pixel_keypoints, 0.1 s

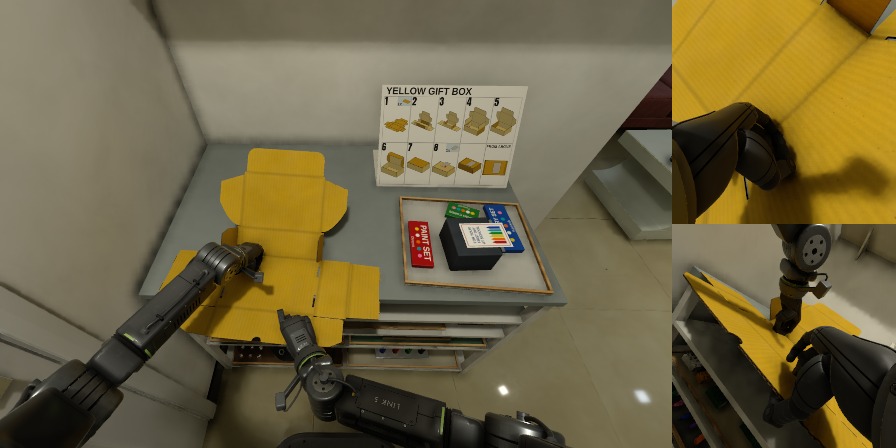R -115 244 699, -31 20 93, -35 -93 9, 25, tips 13 13 90, 13 65 92, 5 37 63, -8 34 55, -18 33 50. L -208 117 807, 1 63 78, -18 77 -62, 0, tips 15 -36 86, 17 -46 86, 5 -36 56, -8 -34 51, -17 -33 46. Base. Camera 1456, 0 -63 -78

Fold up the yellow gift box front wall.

R458637476455656472446623481t500500500m500500499r500500500l500500500 L412530511421575508423565508t500507504i499496504m500500499r500500499l500500499 B500500500
